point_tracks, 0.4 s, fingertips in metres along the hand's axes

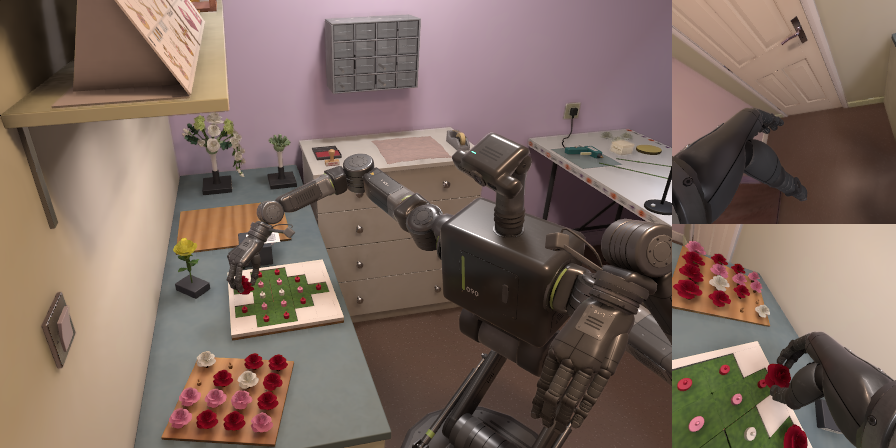R -262 176 1503, -7 92 38, -65 25 -72, 33, tips 15 22 125, 24 70 125, 7 71 125, -10 42 56, -22 42 51. L 316 231 719, 3 88 48, 74 -33 58, 96, tips 15 12 123, 21 -106 124, 4 -106 125, -13 -107 122, -28 -104 102. Base. Camera 973, -3 -88 -48
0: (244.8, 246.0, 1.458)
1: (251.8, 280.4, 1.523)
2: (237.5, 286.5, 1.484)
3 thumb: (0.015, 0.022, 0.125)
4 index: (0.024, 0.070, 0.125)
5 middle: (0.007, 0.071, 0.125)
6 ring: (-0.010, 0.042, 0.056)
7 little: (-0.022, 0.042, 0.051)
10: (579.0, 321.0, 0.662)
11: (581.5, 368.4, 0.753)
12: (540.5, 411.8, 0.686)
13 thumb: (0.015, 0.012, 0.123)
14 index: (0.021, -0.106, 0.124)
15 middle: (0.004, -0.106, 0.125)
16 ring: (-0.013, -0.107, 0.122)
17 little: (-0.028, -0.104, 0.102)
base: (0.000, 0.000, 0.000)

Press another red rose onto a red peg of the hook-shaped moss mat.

0: (251.5, 228.5, 1.547)
1: (256.1, 262.5, 1.606)
2: (246.6, 266.5, 1.578)
3 thumb: (0.016, 0.034, 0.122)
4 index: (0.022, 0.063, 0.123)
5 middle: (0.006, 0.064, 0.123)
6 ring: (-0.011, 0.042, 0.056)
7 little: (-0.021, 0.041, 0.052)
10: (579.2, 320.6, 0.663)
11: (581.5, 368.1, 0.753)
12: (540.6, 411.4, 0.686)
